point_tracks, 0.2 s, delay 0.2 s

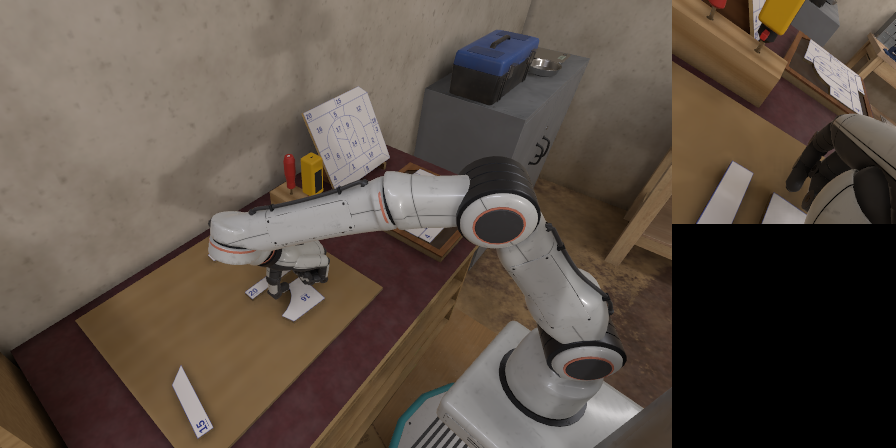R -91 140 915, -1 74 68, 72 -46 51, 29, tips 24 32 154, 23 101 157, 8 62 105, -14 57 94, -30 56 85. Base. Camera 744, 1 -74 -67
0: (293.2, 246.7, 0.834)
1: (288.5, 287.6, 0.903)
2: (304.4, 276.5, 0.928)
3: (0.024, 0.032, 0.154)
4: (0.023, 0.101, 0.157)
5: (0.008, 0.062, 0.105)
6: (-0.014, 0.057, 0.094)
7: (-0.030, 0.056, 0.085)
base: (0.000, 0.000, 0.000)

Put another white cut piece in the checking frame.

0: (293.4, 247.0, 0.835)
1: (287.9, 287.7, 0.904)
2: (303.9, 276.8, 0.929)
3: (0.024, 0.032, 0.155)
4: (0.023, 0.101, 0.156)
7: (-0.030, 0.056, 0.084)
